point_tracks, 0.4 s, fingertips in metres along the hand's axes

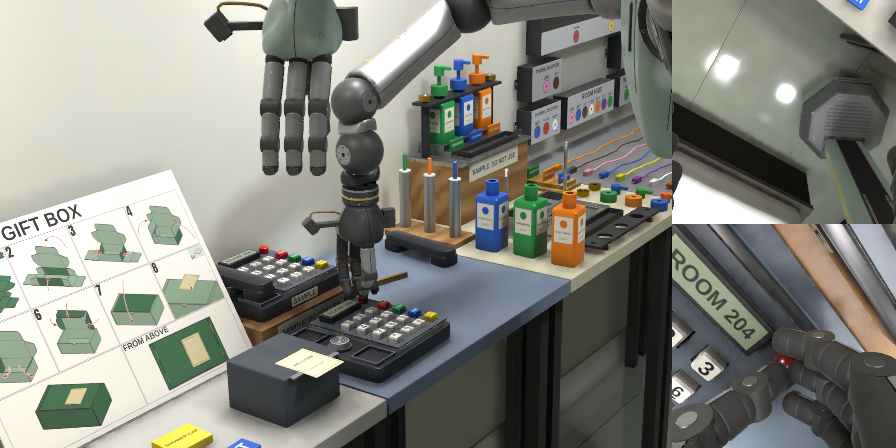R 43 105 1851, 3 95 31, -29 -29 91, 0, tips 0 -6 144, 23 3 145, 0 10 148, -23 5 145. L -28 -85 1128, 3 95 31, 16 -32 93, 126, tips 0 76 145, 23 -74 147, 0 -74 147, -23 -74 147. Base. Camera 743, -3 -95 -31
0: (359.9, 217.5, 1.814)
1: (363.1, 288.7, 1.842)
2: (359.3, 284.6, 1.860)
3 thumb: (0.000, -0.006, 0.144)
4 index: (0.023, 0.003, 0.145)
5 middle: (0.000, 0.010, 0.148)
6 ring: (-0.023, 0.005, 0.145)
10: (302.0, 18.7, 1.090)
11: (319.9, 121.8, 1.196)
12: (292.9, 157.5, 1.060)
13 thumb: (0.000, 0.076, 0.145)
14 index: (0.023, -0.074, 0.147)
15 middle: (0.000, -0.074, 0.147)
16 ring: (-0.023, -0.074, 0.147)
base: (0.000, 0.000, 0.000)

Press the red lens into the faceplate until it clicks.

0: (360.0, 217.3, 1.815)
1: (363.5, 288.4, 1.844)
2: (359.7, 284.3, 1.862)
3 thumb: (0.000, -0.002, 0.143)
5 middle: (0.000, 0.001, 0.146)
10: (298.9, 19.2, 1.092)
11: (317.1, 122.2, 1.198)
12: (289.8, 157.7, 1.061)
